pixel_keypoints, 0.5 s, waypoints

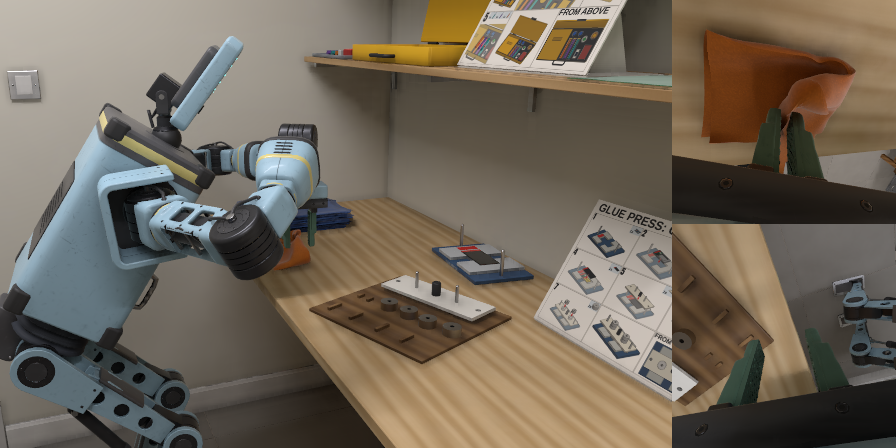R -77 35 1340, -1 96 27, -96 7 -27, 40. L -145 31 1819, 8 100 2, 28 0 -96, 8. Base. Camera 613, 0 -96 -28

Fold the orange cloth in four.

R462440500 L442466527446527528445527523 B500500500
